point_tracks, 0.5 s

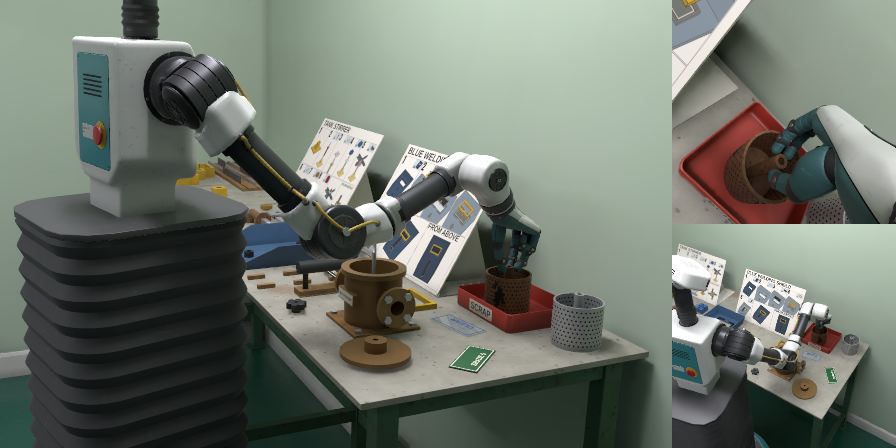R 347 83 1656, -2 97 24, 79 -13 59, 18, tips 15 29 124, 25 62 126, 6 63 125, -10 43 56, -22 42 51. Base. Camera 577, 2 -97 -24
0: (512.2, 206.2, 1.627)
1: (501.4, 266.1, 1.644)
2: (514.2, 263.0, 1.667)
3: (0.015, 0.029, 0.124)
4: (0.025, 0.062, 0.126)
5: (0.006, 0.063, 0.125)
6: (-0.010, 0.043, 0.056)
7: (-0.022, 0.042, 0.051)
base: (0.000, 0.000, 0.000)

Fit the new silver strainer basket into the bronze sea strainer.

0: (539.4, 193.2, 1.562)
1: (524.5, 256.0, 1.577)
2: (544.2, 252.1, 1.606)
3: (0.015, 0.022, 0.124)
4: (0.024, 0.072, 0.125)
5: (0.006, 0.071, 0.125)
6: (-0.010, 0.040, 0.065)
7: (-0.021, 0.039, 0.059)
